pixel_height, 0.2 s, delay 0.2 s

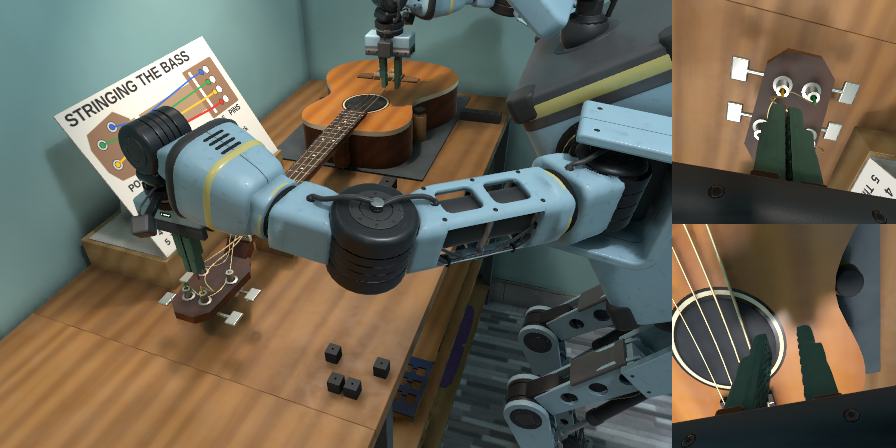R 98 520 1303, 1 100 0, 92 -1 -40, 22. L -254 514 632, 0 100 1, -91 -1 41, 2. Base. Camera 676, -4 59 81, 100 8 0

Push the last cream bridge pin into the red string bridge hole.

R385098155 L193262162500500500498
